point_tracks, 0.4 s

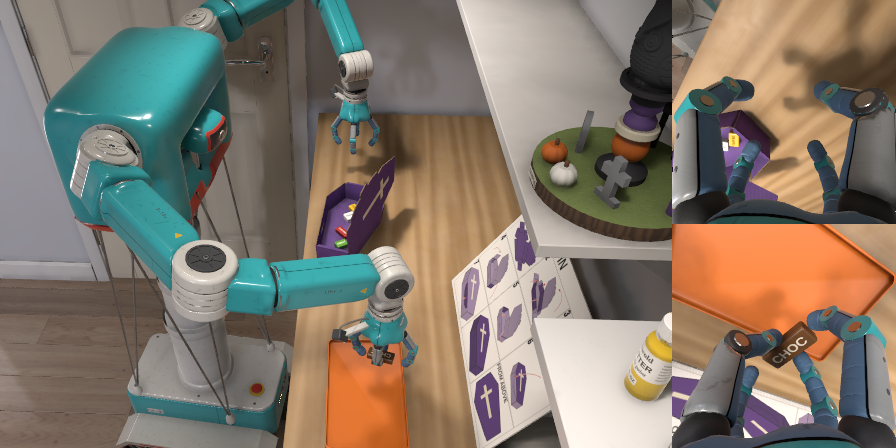R 83 242 1102, 0 75 66, 31 -62 72, 19, tips 0 -11 123, 35 0 123, 0 21 126, -45 0 123. L 50 -220 1581, 1 75 66, 12 -66 74, 70, tips 0 42 123, 41 0 124, 0 -42 123, -42 0 123. Base. Camera 998, 1 -75 -66
0: (383.8, 311.3, 1.024)
1: (377.3, 362.5, 1.088)
2: (382.7, 345.9, 1.117)
3: (0.000, -0.011, 0.123)
4: (0.035, 0.000, 0.123)
5: (0.000, 0.021, 0.126)
6: (-0.045, 0.000, 0.123)
10: (354.5, 99.7, 1.501)
11: (355.5, 130.7, 1.614)
12: (352.3, 149.6, 1.547)
13: (0.000, 0.042, 0.123)
14: (0.041, 0.000, 0.124)
15: (0.000, -0.042, 0.123)
16: (-0.042, 0.000, 0.123)
base: (0.000, 0.000, 0.000)

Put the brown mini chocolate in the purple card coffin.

0: (372.2, 247.3, 1.074)
1: (367.2, 296.6, 1.145)
2: (371.6, 287.8, 1.162)
3: (0.000, -0.009, 0.123)
4: (0.034, 0.000, 0.123)
5: (0.000, 0.018, 0.124)
10: (354.4, 99.7, 1.501)
11: (355.5, 130.7, 1.614)
12: (352.2, 149.6, 1.547)
